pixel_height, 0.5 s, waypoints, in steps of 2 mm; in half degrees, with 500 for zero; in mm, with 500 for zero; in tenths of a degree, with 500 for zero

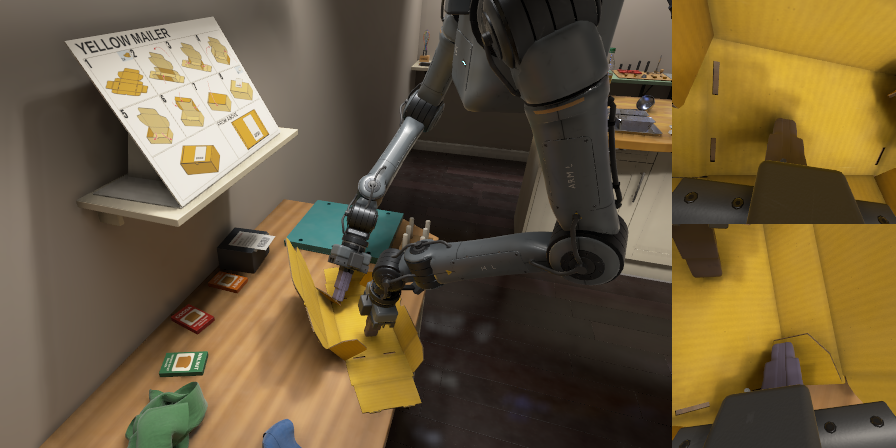R 3 709 845, -30 76 -58, -87 -47 -16, 0. L 80 733 747, -16 97 16, -18 -19 97, 0. Base. Camera 1569, 0 51 86, 100 0 0

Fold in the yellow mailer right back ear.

R335278443500499492501 L370332413500500501500 B500500500
